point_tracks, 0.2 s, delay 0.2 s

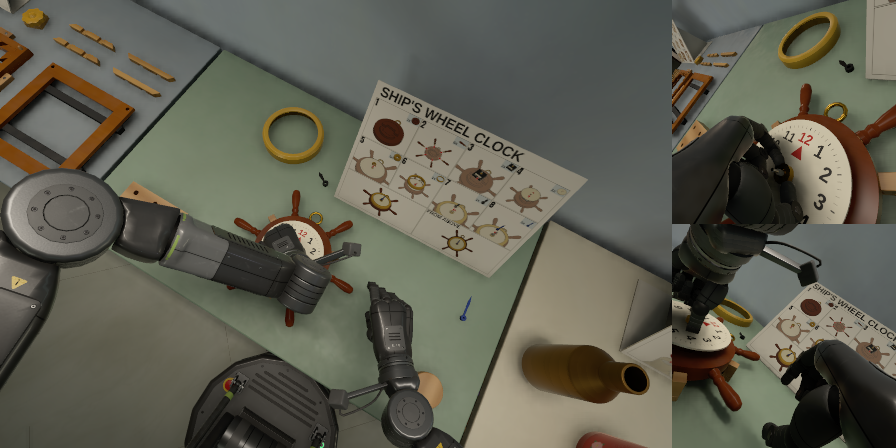R 68 156 683, -14 -18 97, 5 -98 -18, 30, tips 14 16 125, 15 77 125, 6 43 74, -10 40 66, -22 39 59. L -98 61 742, -5 32 95, 47 84 -26, 11, tips 18 -29 106, 18 -64 108, 6 -45 62, -10 -43 56, -22 -42 51. Base. Camera 788, 6 -32 -95
0: (386.5, 329.9, 0.567)
1: (368.3, 312.2, 0.688)
2: (369.9, 288.9, 0.679)
3: (0.014, 0.016, 0.125)
4: (0.015, 0.077, 0.125)
5: (0.006, 0.043, 0.074)
6: (-0.010, 0.040, 0.066)
7: (-0.022, 0.039, 0.059)
10: (285.7, 235.3, 0.628)
11: (293.3, 257.0, 0.738)
12: (287.2, 244.8, 0.746)
13: (0.018, -0.029, 0.106)
14: (0.018, -0.064, 0.108)
15: (0.006, -0.045, 0.062)
16: (-0.010, -0.043, 0.056)
17: (-0.022, -0.042, 0.051)
base: (0.000, 0.000, 0.000)

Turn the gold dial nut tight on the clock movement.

0: (386.1, 329.8, 0.566)
1: (368.0, 312.2, 0.687)
2: (369.6, 288.9, 0.679)
3: (0.015, 0.016, 0.125)
4: (0.015, 0.078, 0.125)
5: (0.006, 0.044, 0.075)
6: (-0.010, 0.040, 0.067)
7: (-0.021, 0.039, 0.059)
10: (285.8, 235.6, 0.628)
11: (296.6, 256.3, 0.739)
12: (283.8, 246.1, 0.744)
13: (0.017, -0.025, 0.106)
14: (0.017, -0.069, 0.108)
15: (0.007, -0.044, 0.069)
16: (-0.010, -0.041, 0.060)
17: (-0.022, -0.039, 0.056)
